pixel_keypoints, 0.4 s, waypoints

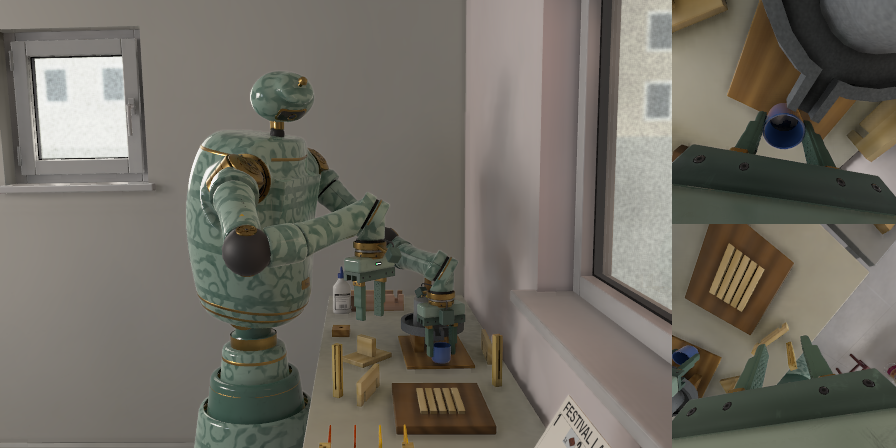R 72 187 1423, 1 99 10, -71 8 -70, 46. L 264 317 1690, 2 99 13, 96 -6 26, 48. Base. Camera 597, -2 -99 -14

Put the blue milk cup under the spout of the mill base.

R533546500 L601617517612683516590687518 B500500500
